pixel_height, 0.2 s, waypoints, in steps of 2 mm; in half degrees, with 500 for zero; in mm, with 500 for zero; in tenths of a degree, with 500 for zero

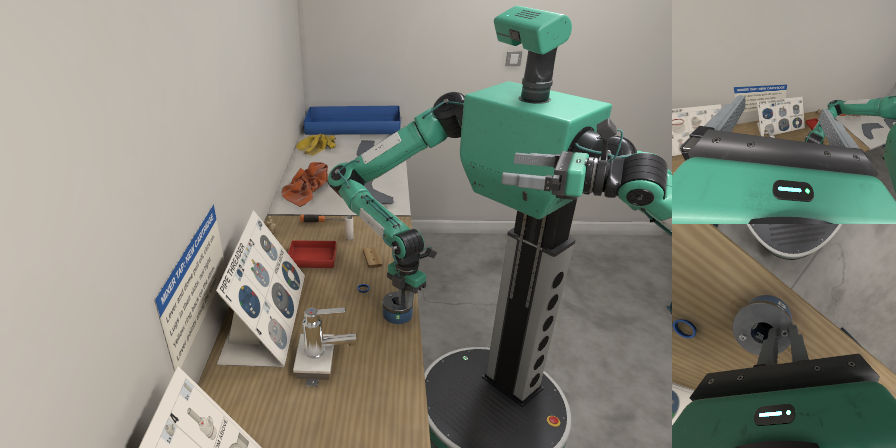R 171 980 1185, 0 100 0, 67 0 -74, 18. L 323 408 875, -88 7 46, 46 7 88, 110. Base. Camera 1899, -2 51 86, 100 4 0

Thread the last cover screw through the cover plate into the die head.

R405301459500439499500 L514167745500500500500 B500500500
